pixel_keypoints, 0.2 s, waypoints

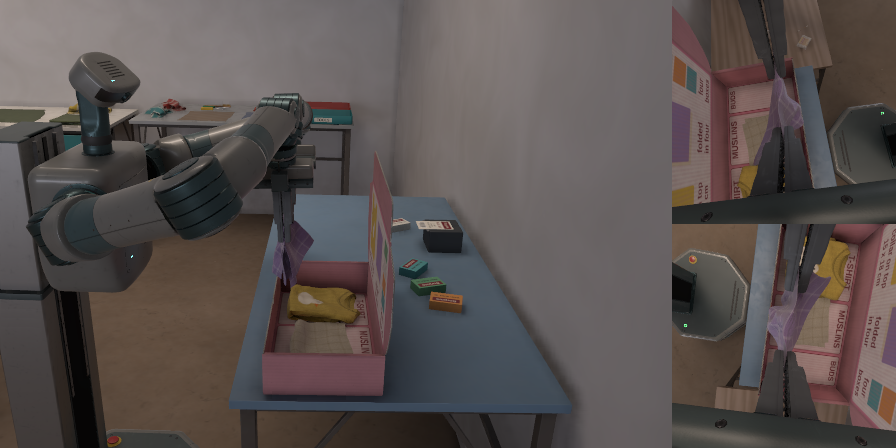R -109 23 1256, 1 88 47, 100 -2 1, 3. L -109 -14 1352, 1 99 -15, -100 1 -1, 3. Base. Camera 752, 3 -94 -34

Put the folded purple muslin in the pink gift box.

R443416491440494492448494492 L449393492444471492451470492 B500499500
